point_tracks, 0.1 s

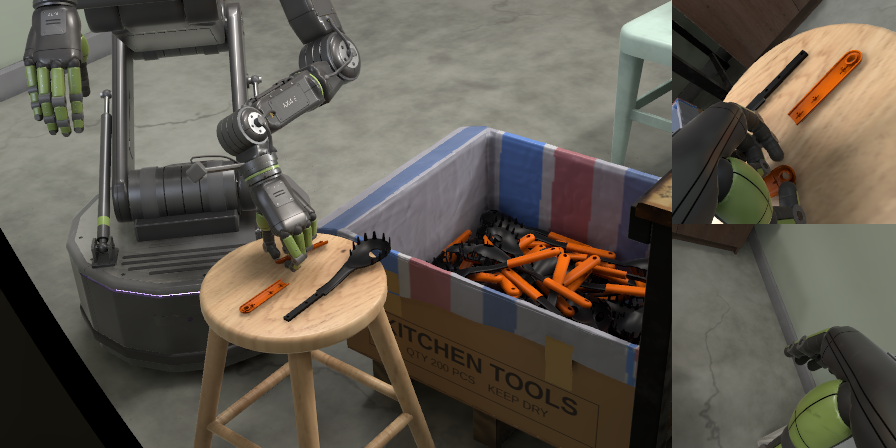R -360 -165 1468, 6 84 53, 8 53 -85, 96, tips 15 -12 123, 21 106 124, 4 106 125, -13 107 122, -28 104 102. L -83 65 1669, 7 85 53, -60 -39 70, 11, tips 17 -28 106, 17 -65 108, 7 -44 74, -10 -40 66, -21 -39 60. Camera 1379, -7 -85 -53
0: (60.8, 24.7, 1.404)
1: (83.3, 88.3, 1.517)
2: (72.6, 124.1, 1.419)
3: (0.015, -0.012, 0.123)
4: (0.021, 0.106, 0.124)
5: (0.004, 0.106, 0.125)
6: (-0.013, 0.107, 0.122)
7: (-0.028, 0.104, 0.102)
10: (275.8, 199.4, 1.606)
11: (277.8, 260.0, 1.680)
12: (288.8, 268.1, 1.658)
13: (0.017, -0.028, 0.106)
14: (0.017, -0.065, 0.108)
15: (0.007, -0.044, 0.074)
16: (-0.010, -0.040, 0.066)
17: (-0.021, -0.039, 0.060)

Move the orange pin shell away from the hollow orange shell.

0: (60.8, 24.7, 1.404)
1: (83.3, 88.4, 1.517)
2: (72.6, 124.1, 1.419)
10: (274.8, 198.8, 1.608)
11: (277.4, 259.7, 1.681)
12: (287.3, 267.0, 1.661)
13: (0.017, -0.029, 0.106)
14: (0.017, -0.061, 0.108)
16: (-0.010, -0.041, 0.065)
